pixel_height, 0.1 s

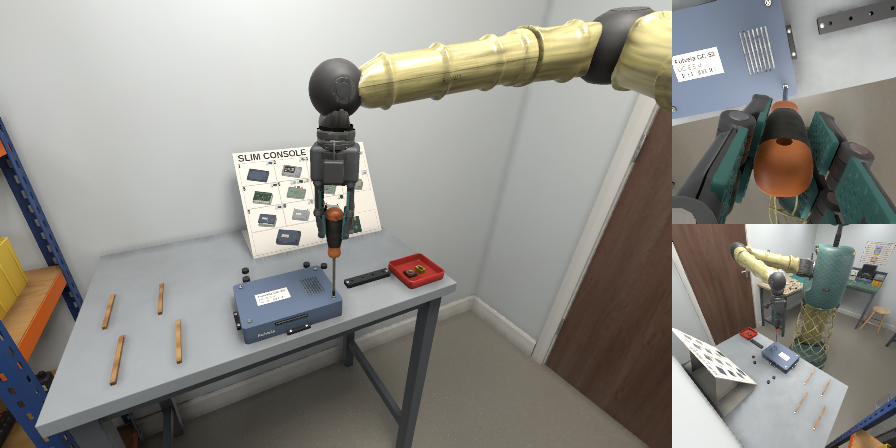R -1 255 516, -1 100 -1, 100 1 -7, 30. Base. Camera 472, 0 44 90, 100 -1 0

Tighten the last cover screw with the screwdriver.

R333225214500554499492 B500500500
